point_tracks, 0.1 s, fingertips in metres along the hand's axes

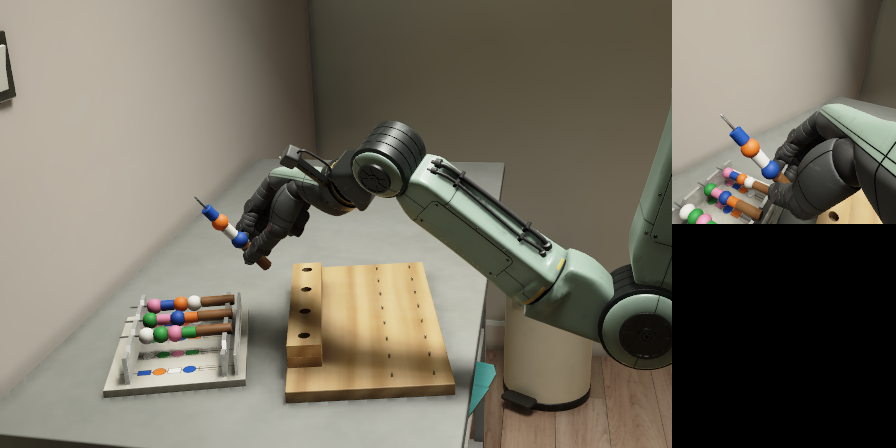R -113 30 1158, -57 76 31, -22 -51 83, 9, tips 20 41 148, 31 69 149, 8 70 149, -14 51 67. Camera 567, -5 -94 -35
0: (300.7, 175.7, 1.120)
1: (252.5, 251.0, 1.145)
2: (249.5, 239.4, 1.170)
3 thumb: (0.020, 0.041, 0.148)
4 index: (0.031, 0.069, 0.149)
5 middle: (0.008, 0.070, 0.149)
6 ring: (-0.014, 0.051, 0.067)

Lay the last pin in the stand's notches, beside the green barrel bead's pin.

0: (276.3, 177.5, 1.081)
1: (237.1, 254.4, 1.125)
2: (235.9, 245.4, 1.141)
3 thumb: (0.021, 0.051, 0.146)
4 index: (0.030, 0.064, 0.147)
5 middle: (0.007, 0.065, 0.147)
6 ring: (-0.014, 0.051, 0.068)
